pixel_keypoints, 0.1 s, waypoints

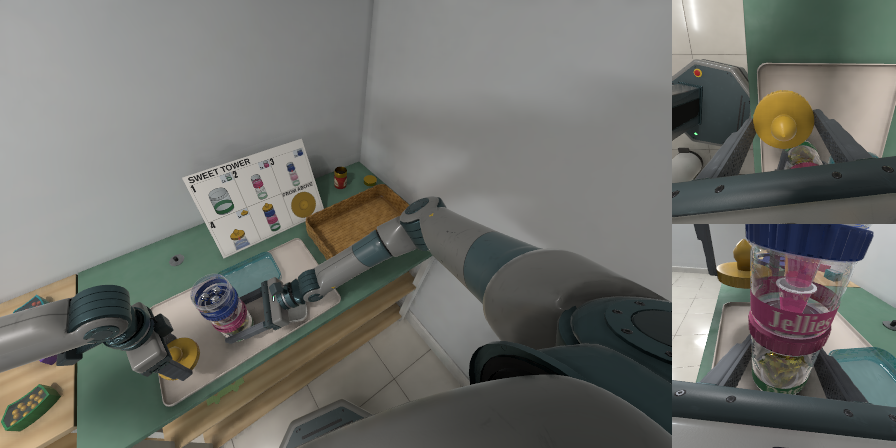R -294 278 730, -89 44 11, -27 -72 63, 82. L -371 309 606, -1 65 76, -66 -57 48, 88. Camera 1582, 0 -66 -75

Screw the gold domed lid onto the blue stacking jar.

R432620500396670504395623496 L302646412324653421343702428
